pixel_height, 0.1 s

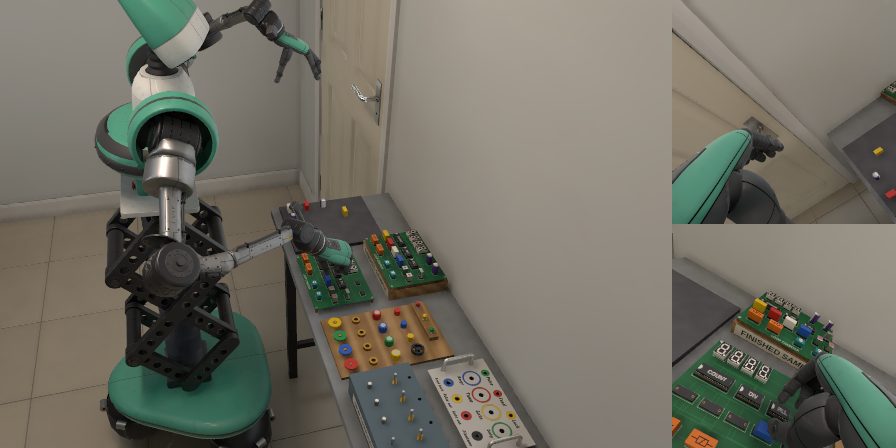R 22 1067 1261, -2 98 19, 96 -3 27, 9, tips 15 29 125, 15 64 125, 6 43 74, -10 40 66, -21 39 59. L -94 729 1718, 0 100 0, -96 0 -27, 96, tips 15 12 123, 21 -106 124, 4 -106 125, -13 -107 122, -28 -104 102. Base. Camera 1119, 1 59 81, 100 -2 0

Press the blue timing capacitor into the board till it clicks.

R334269049489500496501t500500500i500500500m500500500r500500500l500500500 B500500500
